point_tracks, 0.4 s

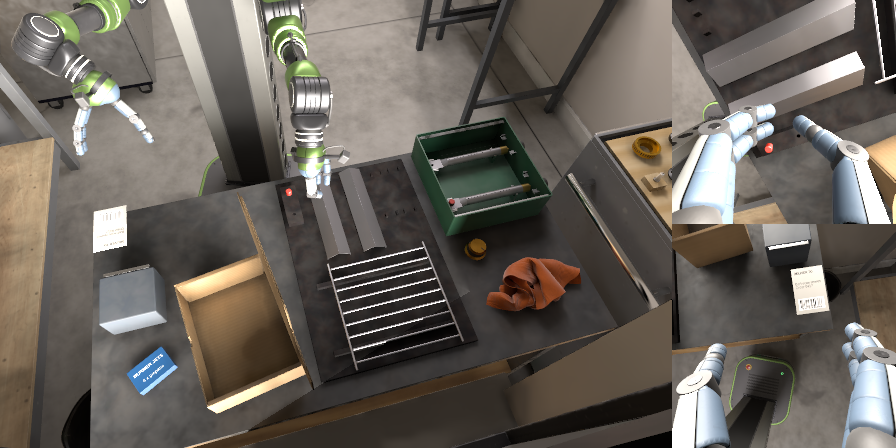R -499 -186 991, 10 86 50, -98 18 -11, 126, tips 0 -75 146, 12 74 147, -12 74 147. L -38 -90 1051, 14 50 86, -21 86 -47, 20, tips 0 19 146, 12 -18 146, -12 -19 147. Base. Camera 982, 0 -51 -86
0: (93.8, 86.7, 0.931)
1: (147.0, 135.6, 0.999)
2: (80.1, 145.9, 0.984)
3: (0.000, -0.075, 0.146)
4: (0.012, 0.074, 0.147)
5: (-0.012, 0.074, 0.147)
10: (309.6, 153.6, 0.949)
11: (317.1, 192.3, 1.042)
12: (321.0, 178.5, 1.061)
13: (0.000, 0.019, 0.146)
14: (0.012, -0.018, 0.146)
15: (-0.012, -0.019, 0.147)
base: (0.000, 0.000, 0.000)

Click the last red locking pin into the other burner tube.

0: (93.9, 86.5, 0.931)
1: (147.1, 135.5, 0.999)
2: (80.2, 145.7, 0.984)
10: (276.5, 139.6, 0.991)
11: (279.6, 178.2, 1.085)
12: (285.1, 165.7, 1.105)
15: (-0.012, -0.018, 0.146)
